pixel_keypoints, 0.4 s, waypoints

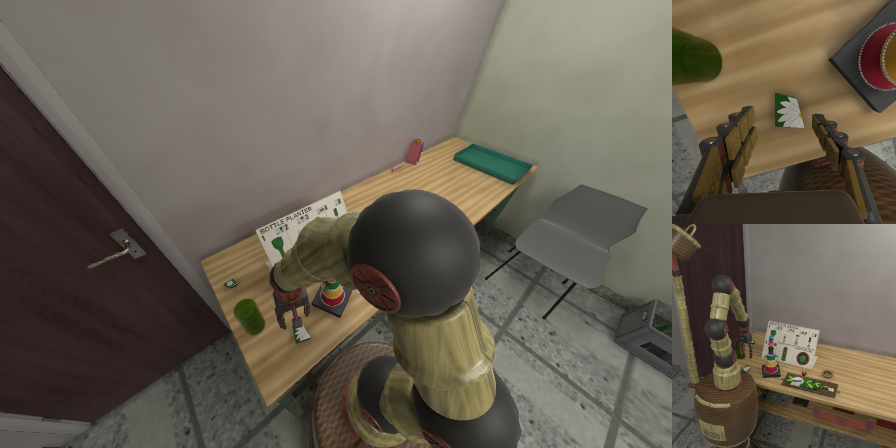R -140 314 762, -6 67 74, 92 -25 30, 67. Base. Camera 892, 0 -71 -70

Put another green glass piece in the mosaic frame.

R457627578449655567473643558 B500500500
